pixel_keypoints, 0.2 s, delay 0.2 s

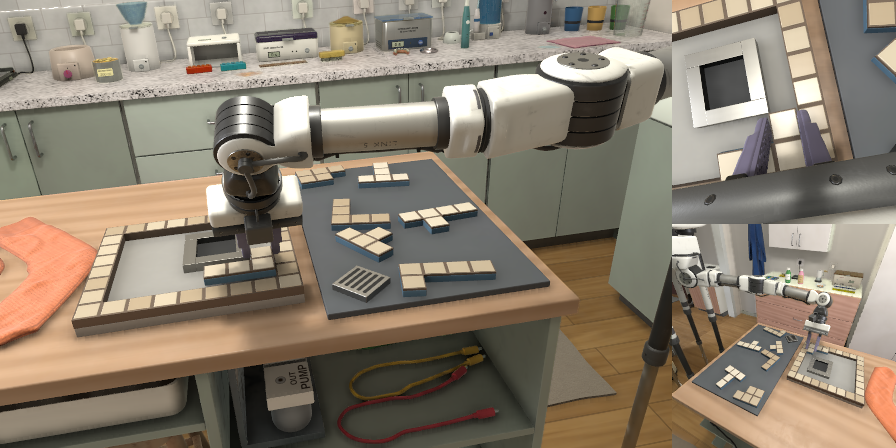R -104 30 778, -5 55 84, 98 -14 15, 29. Base. Camera 426, -5 -89 -45

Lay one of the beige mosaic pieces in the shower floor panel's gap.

R418465506417541508432537503
